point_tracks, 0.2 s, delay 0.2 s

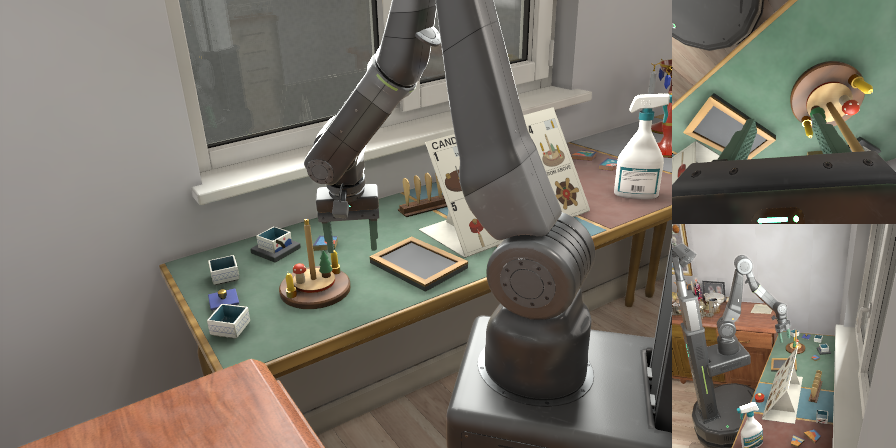R 31 39 1141, 9 80 60, -100 6 8, 71. Base. Camera 645, -9 -90 -43
0: (345.8, 191.2, 1.069)
1: (375.0, 241.7, 1.137)
2: (327.4, 244.5, 1.144)
base: (0.000, 0.000, 0.000)

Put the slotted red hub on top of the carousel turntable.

0: (402.3, 187.2, 1.077)
1: (426.3, 236.2, 1.150)
2: (379.4, 241.5, 1.149)
